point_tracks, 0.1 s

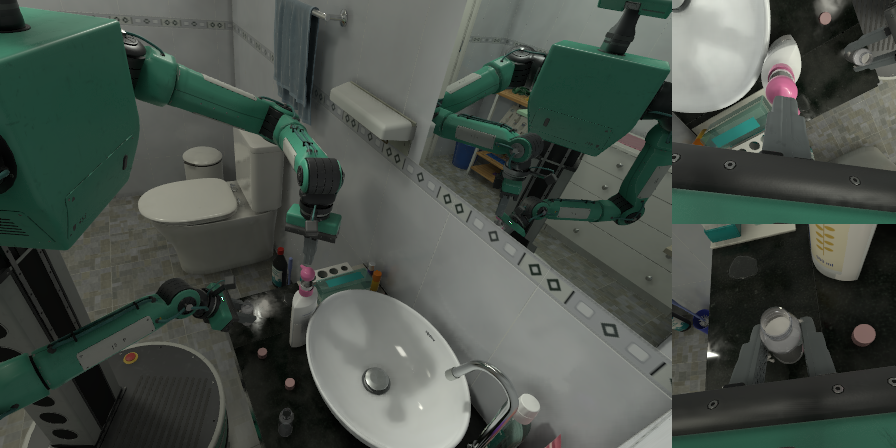R -229 233 936, 54 35 77, 48 62 -62, 30. L -62 78 819, -15 83 54, -96 -24 11, 0. Base. Camera 852, 13 -79 -60
0: (210.4, 304.0, 0.844)
1: (244.2, 304.7, 0.951)
2: (250.6, 319.4, 0.921)
10: (313.9, 212.6, 0.754)
11: (303.7, 255.9, 0.820)
12: (312.0, 258.1, 0.817)
base: (0.000, 0.000, 0.000)

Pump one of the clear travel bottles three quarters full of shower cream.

0: (208.3, 311.9, 0.856)
1: (242.5, 313.7, 0.960)
2: (248.2, 326.3, 0.932)
10: (314.0, 212.6, 0.754)
11: (303.8, 255.9, 0.820)
12: (312.2, 258.1, 0.818)
